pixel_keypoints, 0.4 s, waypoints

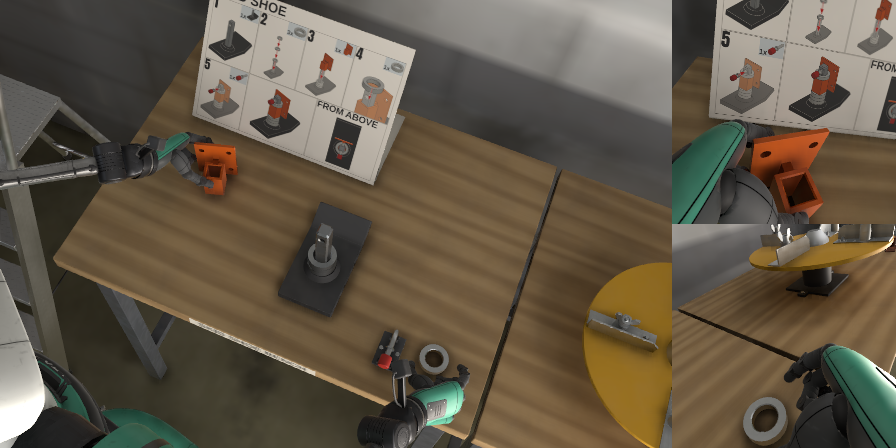R 179 257 1345, 0 -31 95, 100 8 2, 51, tips 15 2 124, 15 92 126, 6 44 74, -10 41 66, -22 39 60. L -249 -109 1512, 68 47 57, -14 84 -53, 51, tips 15 -15 125, 24 -81 125, 7 -81 125, -10 -41 58, -22 -40 53. Base. Camera 1344, 5 -47 -88

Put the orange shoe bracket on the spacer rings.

R608767500578711500619715500t500500500i500500500m500500500r500500499l500500500 L329359478374427481381393476t504462489i498519497m499519495r500499498l500499498 B500500500
